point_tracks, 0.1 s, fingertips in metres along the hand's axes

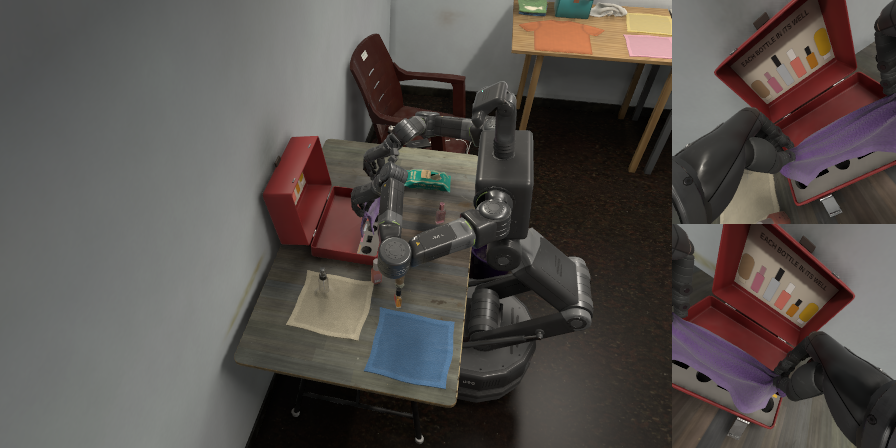R 140 -179 2049, 2 76 65, -97 -14 20, 0, tips 16 35 124, 21 50 125, 7 50 125, -12 47 121, -28 49 109. L 97 -55 1926, 6 65 76, 97 14 -19, 0, tips 17 -36 125, 22 -52 126, 2 -49 125, -13 -46 122, -28 -49 109. Base. Camera 2257, -4 -71 -71
0: (373.2, 147.8, 1.971)
1: (375.2, 175.5, 2.047)
2: (369.9, 174.9, 2.051)
3 thumb: (0.016, 0.035, 0.124)
4 index: (0.021, 0.050, 0.125)
5 middle: (0.007, 0.050, 0.125)
6 ring: (-0.012, 0.047, 0.121)
7 little: (-0.028, 0.049, 0.109)
10: (361.9, 183.4, 1.835)
11: (365.4, 207.8, 1.924)
12: (359.8, 207.1, 1.928)
13 thumb: (0.017, -0.036, 0.125)
14 index: (0.022, -0.052, 0.126)
15 middle: (0.002, -0.049, 0.125)
16 ring: (-0.013, -0.046, 0.122)
17 little: (-0.028, -0.049, 0.109)
base: (0.000, 0.000, 0.000)

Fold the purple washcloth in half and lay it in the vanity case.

0: (373.5, 148.3, 1.972)
1: (375.4, 175.9, 2.047)
2: (370.2, 175.3, 2.051)
3 thumb: (0.022, 0.079, 0.099)
4 index: (0.017, 0.023, 0.111)
5 middle: (0.005, 0.038, 0.118)
6 ring: (-0.012, 0.048, 0.121)
7 little: (-0.027, 0.049, 0.109)
10: (362.3, 183.9, 1.836)
11: (365.7, 208.3, 1.925)
12: (360.2, 207.5, 1.929)
13 thumb: (0.022, -0.084, 0.097)
14 index: (0.017, -0.023, 0.111)
15 middle: (0.005, -0.037, 0.119)
16 ring: (-0.013, -0.047, 0.122)
